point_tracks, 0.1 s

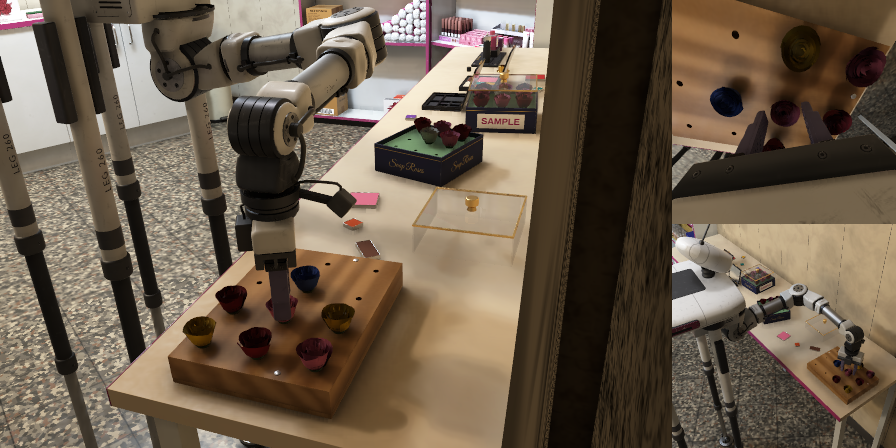R -68 92 803, 5 89 44, 8 44 -89, 48. Base. Camera 510, -6 -89 -44
0: (271.7, 210.3, 0.750)
1: (280.7, 282.2, 0.834)
2: (281.1, 311.5, 0.773)
base: (0.000, 0.000, 0.000)

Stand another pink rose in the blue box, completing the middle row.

0: (272.8, 215.7, 0.753)
1: (281.6, 287.0, 0.837)
2: (282.1, 316.4, 0.776)
